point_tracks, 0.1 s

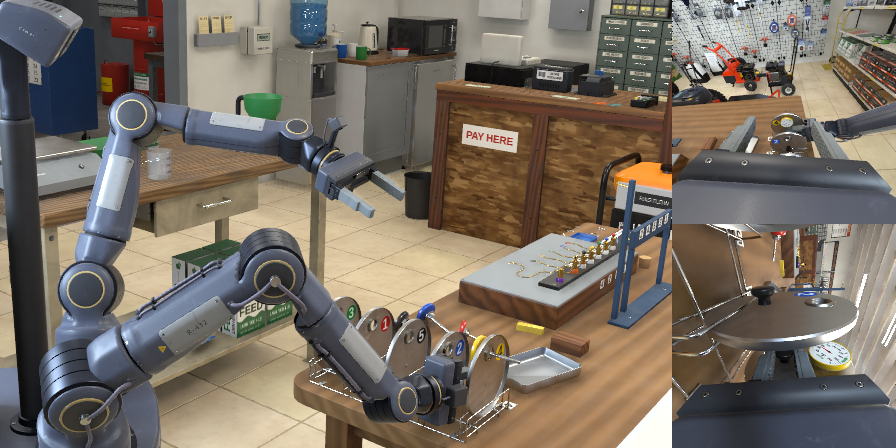R 246 280 1563, 72 -2 70, 11 -98 -14, 25. L 86 -41 1604, 73 53 -42, -65 36 -67, 80. Camera 793, 3 -96 -29
0: (430.2, 390.7, 1.479)
1: (471.8, 392.6, 1.566)
2: (475.1, 368.4, 1.560)
10: (334.2, 167.5, 1.655)
11: (365.2, 210.3, 1.571)
12: (398.7, 191.4, 1.638)

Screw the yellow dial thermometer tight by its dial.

0: (429.1, 396.9, 1.484)
1: (471.5, 392.0, 1.569)
2: (473.0, 380.8, 1.566)
10: (334.1, 167.4, 1.655)
11: (365.1, 210.2, 1.571)
12: (398.7, 191.3, 1.638)
